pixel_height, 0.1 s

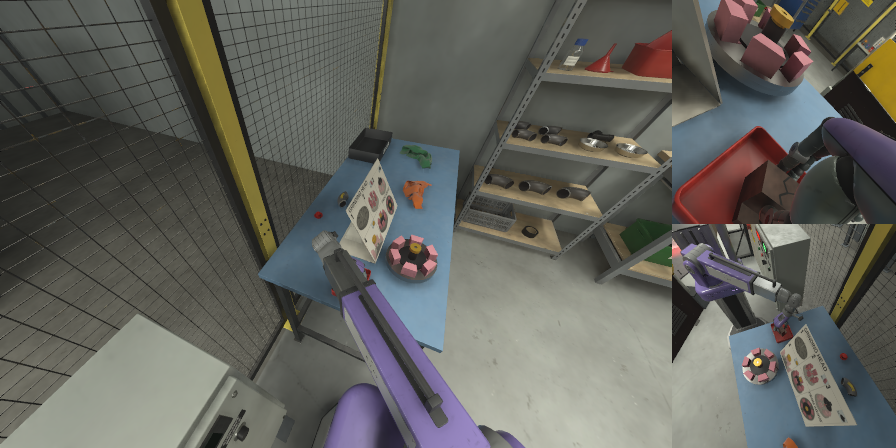R 72 785 470, 0 100 0, 98 0 -22, 27, tips 15 23 122, 23 65 123, 7 65 123, -8 29 64, -17 31 56. Base. Camera 836, 0 72 70, 100 0 0

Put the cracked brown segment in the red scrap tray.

R353276051500500500499t500501500i500501500m500501500r500500499l500499500 B500500500
